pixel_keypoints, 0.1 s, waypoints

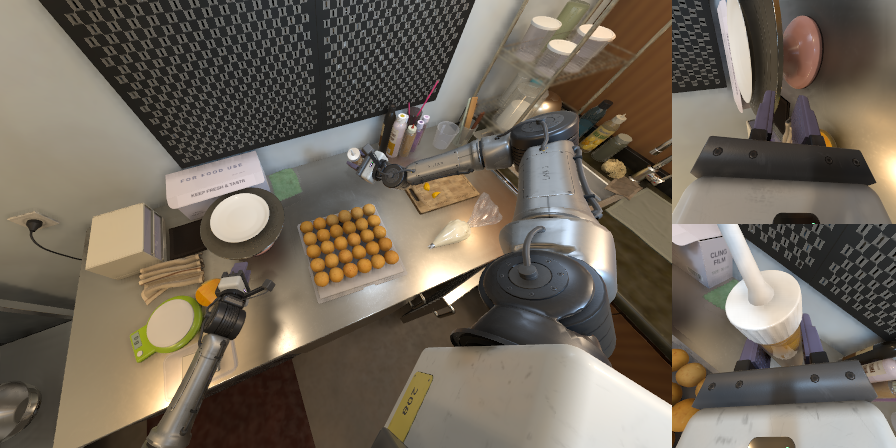R 67 -224 776, -69 -48 54, 50 -86 -12, 36. L -288 142 687, -11 -53 84, 6 84 54, 24. Base. Head -52 61. Camera 1641, 0 -49 -87

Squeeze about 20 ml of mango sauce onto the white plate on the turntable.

R533421495502413491507393486 L395616500408575500404560500 B500500500 E501500
